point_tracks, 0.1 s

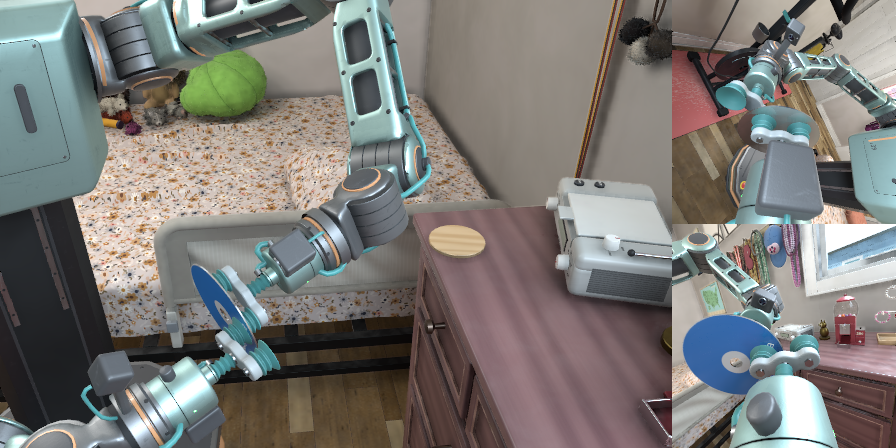R -74 111 549, 76 -49 42, 61 34 -71, 0. L -109 83 569, -78 53 -33, -61 -77 20, 40. Camera 576, 0 -85 -53
0: (143.3, 420.1, 0.499)
1: (251.8, 334.6, 0.556)
2: (262.7, 344.8, 0.542)
10: (319.8, 241.2, 0.609)
11: (206.6, 283.8, 0.575)
12: (241.6, 332.3, 0.563)

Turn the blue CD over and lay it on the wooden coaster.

0: (140.1, 416.3, 0.503)
1: (253.5, 338.2, 0.558)
2: (263.4, 349.6, 0.543)
10: (328.8, 230.9, 0.621)
11: (220.4, 275.7, 0.583)
12: (257.3, 322.0, 0.573)
